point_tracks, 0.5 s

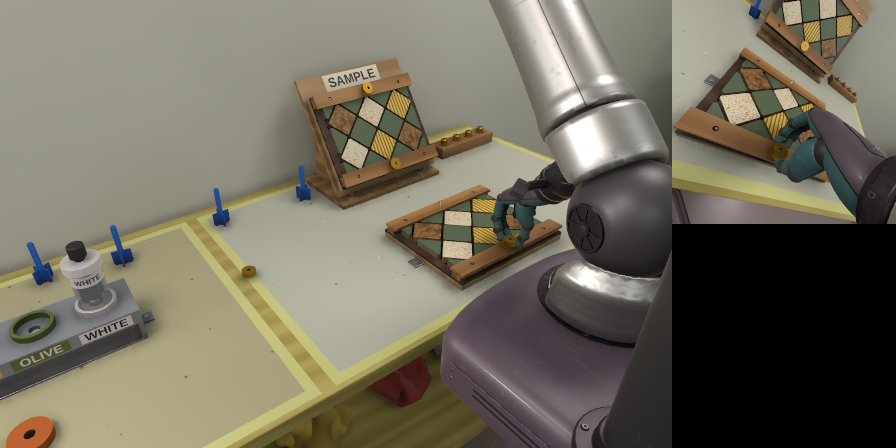R 338 26 979, 4 84 53, -41 -47 78, 18, tips 10 28 124, 25 62 125, 6 62 125, -9 40 60, -21 39 54. Base. Camera 610, -4 -84 -53
0: (518.8, 181.3, 0.914)
1: (516.1, 241.3, 0.964)
2: (502.6, 231.5, 0.994)
3: (0.010, 0.028, 0.124)
4: (0.025, 0.062, 0.125)
5: (0.006, 0.062, 0.125)
6: (-0.009, 0.040, 0.060)
7: (-0.021, 0.039, 0.054)
base: (0.000, 0.000, 0.000)

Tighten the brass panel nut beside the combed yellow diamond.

0: (519.1, 181.4, 0.913)
1: (512.8, 239.6, 0.968)
2: (506.3, 233.3, 0.987)
3: (0.021, 0.041, 0.120)
4: (0.023, 0.055, 0.124)
5: (0.006, 0.056, 0.123)
6: (-0.010, 0.042, 0.057)
7: (-0.021, 0.041, 0.051)
